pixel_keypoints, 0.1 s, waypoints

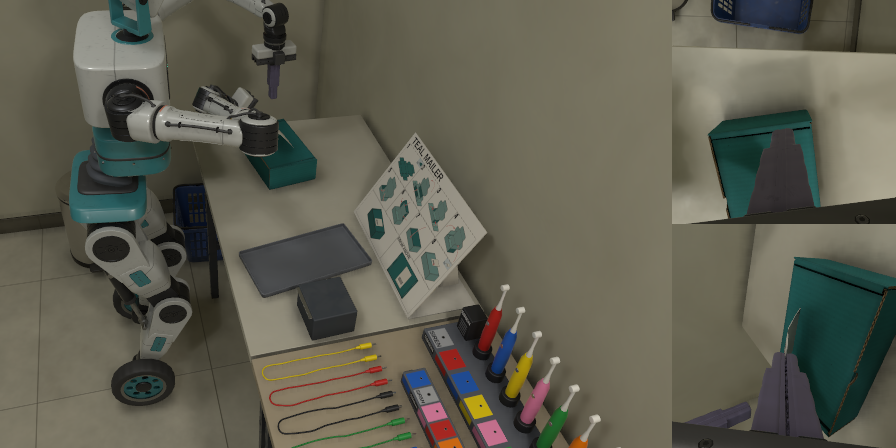R -206 -292 1870, 50 10 86, -61 74 27, 0. L -201 -413 2022, -10 75 65, 88 -24 41, 0. Base. Camera 1997, 9 -75 -65

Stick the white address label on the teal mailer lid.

R404357518431365516425377517 L451281474454331476445334474 B500500500
